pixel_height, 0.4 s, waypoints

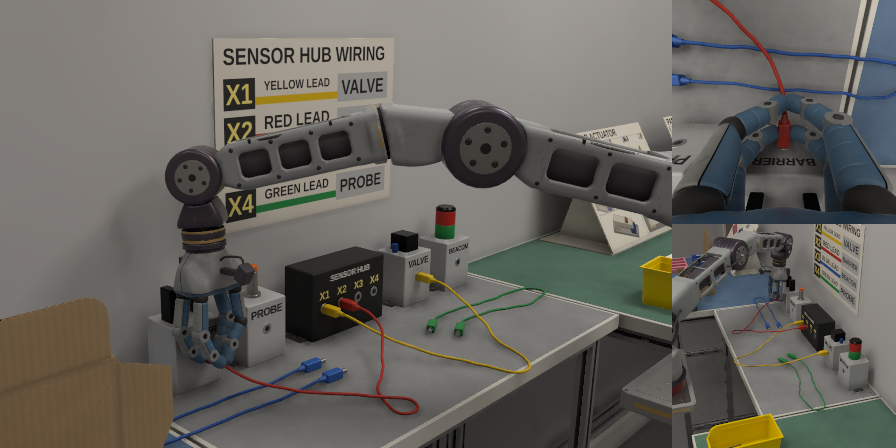R -162 448 1030, 8 99 -7, -65 0 -76, 0, tips 19 -2 146, 18 7 148, -18 12 146, -18 -12 146. Camera 513, 0 24 97, 100 -1 0

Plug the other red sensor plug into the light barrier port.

R216352065501500501500t500525484i500462475m500466480r500533480
